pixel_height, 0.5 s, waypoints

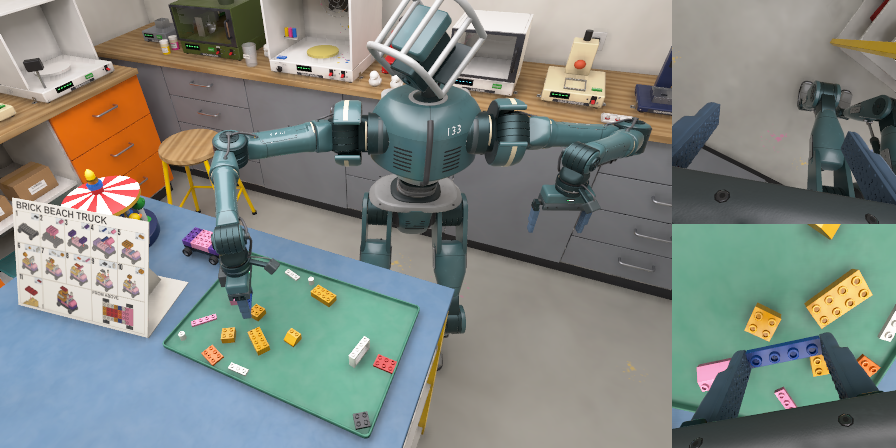R -258 820 665, 0 100 -1, 10 -1 -99, 63. L 530 759 829, 1 100 0, -100 1 8, 110. Base. Camera 906, -3 66 75, 100 5 0

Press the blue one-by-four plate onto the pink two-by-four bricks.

R219255089501540500488 L554226148
